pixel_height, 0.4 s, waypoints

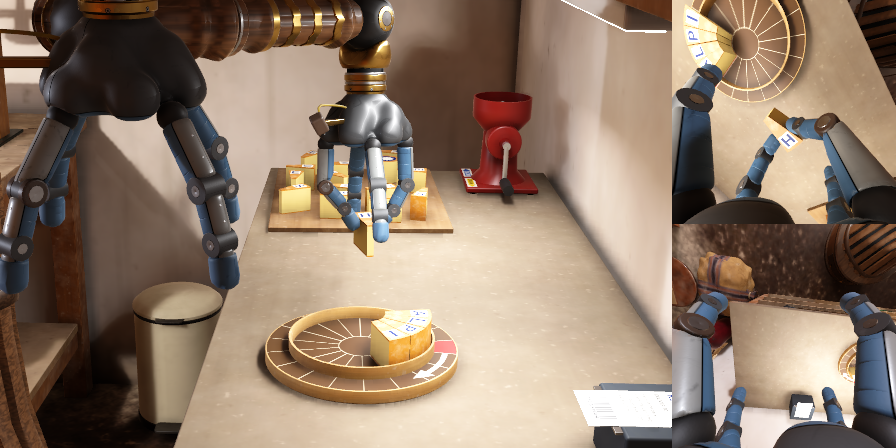R -166 263 760, 0 100 0, 64 0 77, 195, tips 0 -110 179, 109 0 179, 0 109 179, -109 0 179. L 49 432 1343, 2 99 -15, -99 0 -14, 17, tips 0 18 179, 116 0 177, 0 -19 178, -116 0 177. Base. Camera 573, 0 31 95, 100 -1 0

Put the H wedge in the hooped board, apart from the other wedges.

R130235310500500500500r500500500 L353249129499496500485t500493496i500500500m500511494r500500500 B500500500
